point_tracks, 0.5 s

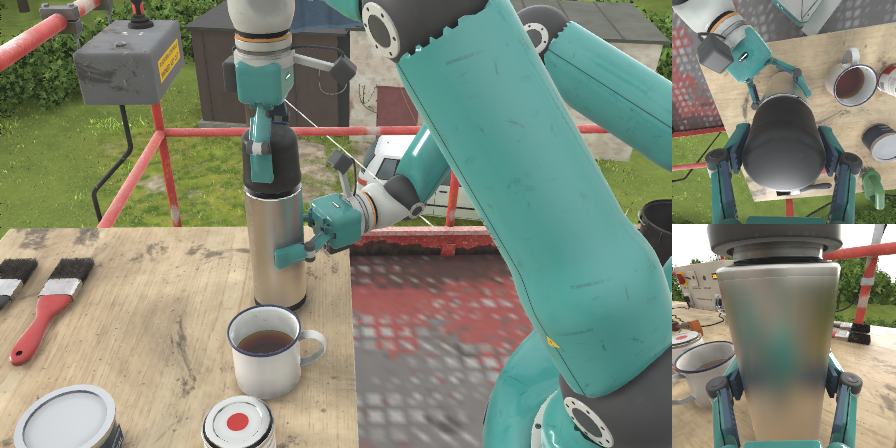R -94 26 801, -85 29 -43, -52 -46 72, 72. L -82 -82 741, 0 84 54, -17 53 -83, 72. Camera 562, -1 -84 -54
0: (340.9, 217.3, 0.854)
1: (281.8, 258.7, 0.768)
2: (252.7, 226.5, 0.834)
10: (264.3, 65.3, 0.676)
11: (260.4, 175.5, 0.703)
12: (279.4, 143.5, 0.779)

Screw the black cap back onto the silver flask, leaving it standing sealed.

0: (334.1, 211.8, 0.864)
1: (284.6, 255.3, 0.772)
2: (250.2, 229.1, 0.826)
10: (263.9, 67.0, 0.677)
11: (238.0, 164.4, 0.732)
12: (302.0, 155.7, 0.752)
